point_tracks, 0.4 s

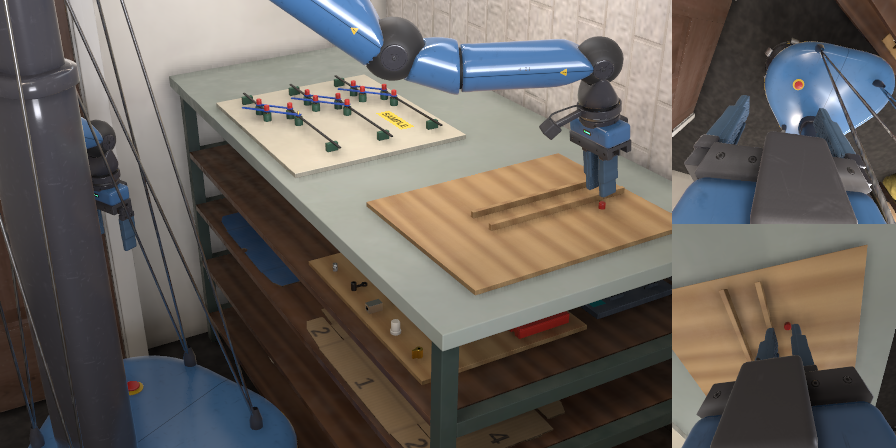R 445 -67 1554, 17 84 52, 44 41 -80, 22. L -471 27 1957, 4 89 46, 79 26 -56, 94. Base. Camera 1508, -4 -89 -46
0: (598.5, 119.3, 1.492)
1: (591.5, 178.6, 1.571)
2: (608.4, 188.1, 1.537)
10: (103.7, 184.2, 1.901)
11: (130.1, 242.9, 1.925)
12: (95.0, 228.5, 1.989)
base: (0.000, 0.000, 0.000)

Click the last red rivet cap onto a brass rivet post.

0: (599.5, 121.9, 1.492)
1: (593.3, 181.3, 1.571)
2: (610.3, 190.6, 1.536)
10: (103.6, 184.2, 1.901)
11: (130.1, 242.9, 1.925)
12: (94.9, 228.5, 1.989)
